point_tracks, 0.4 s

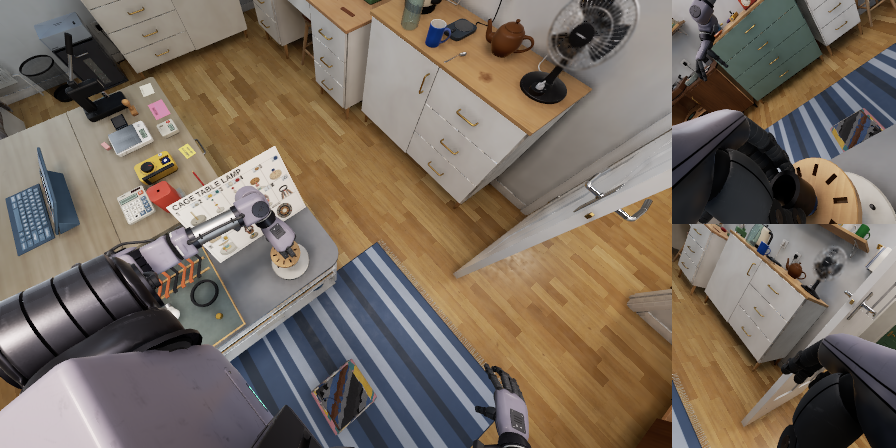R 428 473 723, 6 17 98, 39 -91 13, 96, tips 15 -12 123, 26 106 124, 5 106 125, -16 106 122, -40 102 103. L -182 86 865, 0 37 93, -68 -68 28, 29, tips 14 -24 124, 22 -68 125, 5 -67 125, -12 -42 56, -28 -40 51. Base. Head 44 67. Camera 1008, 0 -39 -92
0: (510.4, 412.0, 0.605)
1: (477.9, 408.4, 0.716)
2: (490.5, 368.1, 0.731)
3: (0.015, -0.012, 0.123)
4: (0.026, 0.106, 0.124)
5: (0.005, 0.106, 0.125)
6: (-0.016, 0.106, 0.122)
7: (-0.040, 0.102, 0.103)
10: (274.0, 236.7, 0.754)
11: (277.6, 243.0, 0.872)
12: (286.5, 253.0, 0.858)
13: (0.014, -0.024, 0.124)
14: (0.022, -0.068, 0.125)
15: (0.005, -0.067, 0.125)
16: (-0.012, -0.042, 0.056)
17: (-0.028, -0.040, 0.051)
base: (0.000, 0.000, 0.000)
head: (0.768, 1.172)

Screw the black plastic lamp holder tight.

0: (510.7, 412.6, 0.605)
1: (478.0, 408.9, 0.715)
2: (490.6, 368.5, 0.730)
4: (0.026, 0.105, 0.124)
10: (274.0, 236.4, 0.754)
11: (280.8, 241.5, 0.874)
12: (282.6, 255.4, 0.855)
13: (0.014, -0.023, 0.124)
14: (0.022, -0.069, 0.125)
15: (0.005, -0.068, 0.125)
16: (-0.012, -0.041, 0.056)
17: (-0.027, -0.040, 0.051)
